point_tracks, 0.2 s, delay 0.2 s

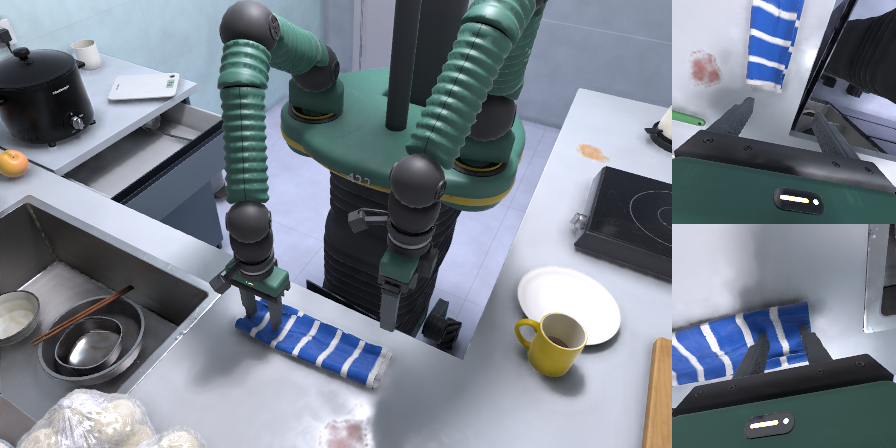R -144 185 978, -1 73 69, -89 -32 33, 48. L 107 132 834, -1 73 69, 45 -61 65, 90. Base. Camera 1669, 0 -73 -68
0: (256.7, 276.3, 0.896)
1: (277.3, 322.1, 0.967)
2: (248.8, 309.1, 0.989)
10: (405.5, 252.3, 0.752)
11: (409.3, 278.5, 0.870)
12: (385.7, 324.7, 0.798)
base: (0.000, 0.000, 0.000)

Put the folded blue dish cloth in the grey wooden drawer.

0: (260.6, 278.1, 0.895)
1: (276.6, 322.0, 0.969)
2: (256.2, 312.7, 0.985)
10: (405.2, 252.7, 0.752)
11: (409.0, 278.8, 0.870)
12: (385.5, 325.0, 0.798)
